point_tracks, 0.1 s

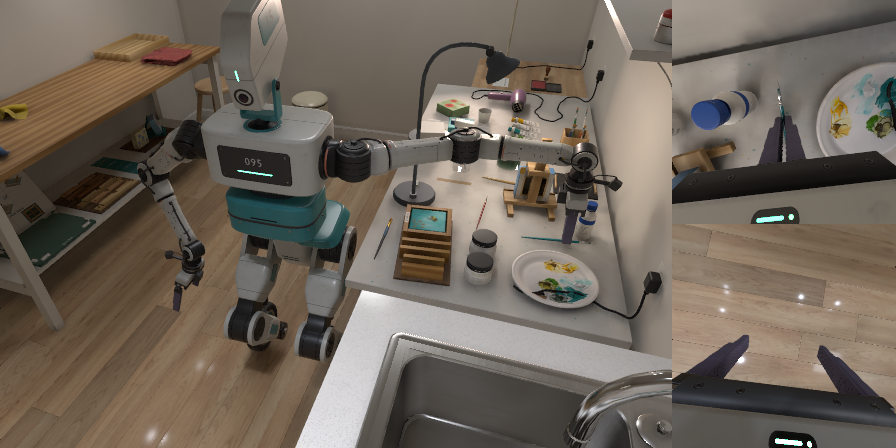R -573 272 1839, -30 70 65, 30 -58 76, 128. L 661 40 1374, 10 82 57, -36 56 -74, 6. Base. Camera 1651, -2 -80 -60
0: (188.7, 274.4, 1.761)
1: (174.8, 307.9, 1.783)
2: (195.4, 281.1, 1.895)
10: (573.6, 201.8, 1.305)
11: (566.0, 239.8, 1.364)
12: (566.0, 234.4, 1.383)
base: (0.000, 0.000, 0.000)

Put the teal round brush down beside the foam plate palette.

0: (188.6, 274.4, 1.761)
1: (174.8, 307.9, 1.783)
2: (195.4, 281.1, 1.895)
10: (572.7, 204.7, 1.310)
11: (565.2, 241.6, 1.372)
12: (565.2, 237.5, 1.387)
